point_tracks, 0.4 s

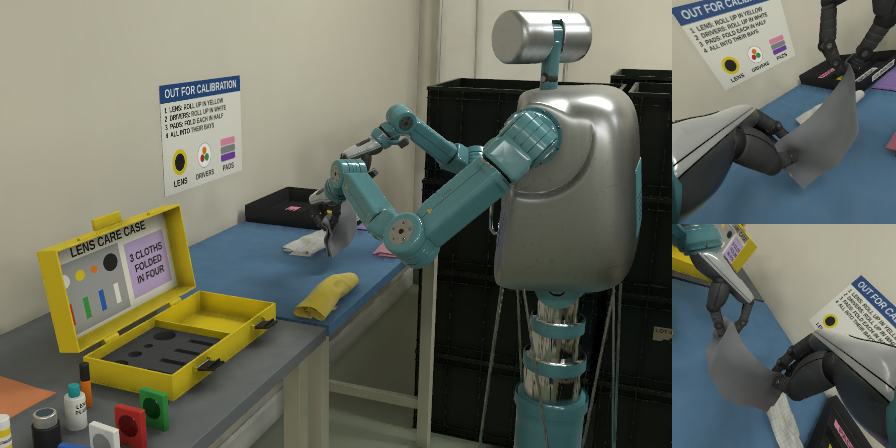R 41 -101 2084, -15 96 24, -98 -13 -13, 0, tips 15 42 123, 24 55 125, 4 55 124. L -17 3 1976, 14 80 59, 79 27 -55, 0, tips 19 -41 123, 27 -56 126, 5 -53 124. Base. Camera 1462, 1 -97 -26
0: (357.8, 141.2, 2.055)
1: (354.2, 185.8, 2.086)
2: (346.8, 184.8, 2.083)
3: (0.015, 0.042, 0.123)
4: (0.024, 0.055, 0.125)
5: (0.004, 0.055, 0.124)
10: (321.2, 185.0, 1.906)
11: (331.3, 225.1, 1.971)
12: (325.2, 223.0, 1.982)
13: (0.019, -0.041, 0.123)
14: (0.027, -0.056, 0.126)
15: (0.005, -0.053, 0.124)
base: (0.000, 0.000, 0.000)

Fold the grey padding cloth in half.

0: (358.4, 147.2, 2.054)
1: (354.4, 191.6, 2.085)
2: (347.0, 190.3, 2.086)
3: (0.018, 0.065, 0.112)
4: (0.020, 0.038, 0.117)
5: (0.004, 0.048, 0.120)
10: (326.6, 177.4, 1.901)
11: (330.1, 221.5, 1.955)
12: (323.5, 219.2, 1.965)
13: (0.018, -0.066, 0.111)
14: (0.020, -0.038, 0.117)
15: (0.005, -0.047, 0.121)
